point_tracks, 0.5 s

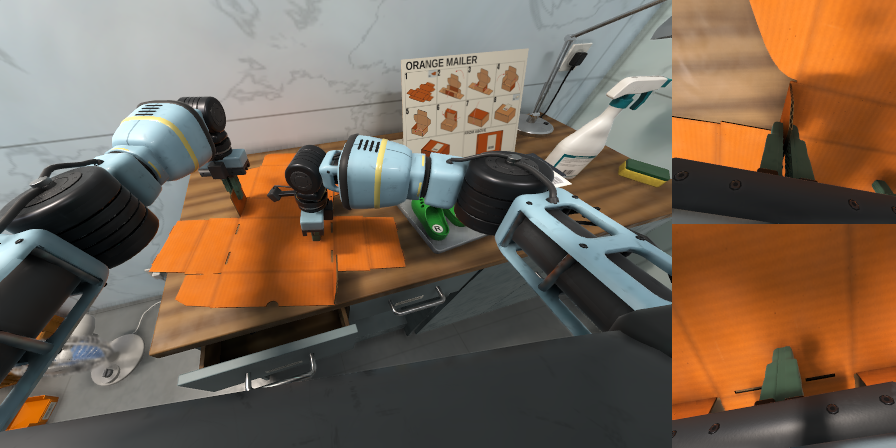R -51 31 584, 1 64 77, -4 -77 64, 0. L -275 -82 620, 4 71 70, 100 -4 -2, 5. Base. Head -8 50. Camera 482, 0 -64 -77
0: (311.3, 202.0, 0.492)
1: (315.3, 237.9, 0.578)
2: (315.4, 231.7, 0.590)
10: (218.1, 152.9, 0.537)
11: (240.3, 193.1, 0.620)
12: (231.3, 193.5, 0.621)
base: (0.000, 0.000, 0.000)
head: (-0.139, 0.872)

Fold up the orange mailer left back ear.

0: (311.3, 204.1, 0.497)
1: (315.3, 239.4, 0.583)
2: (315.4, 233.3, 0.596)
10: (218.3, 152.9, 0.538)
11: (238.2, 193.5, 0.621)
12: (230.7, 193.7, 0.621)
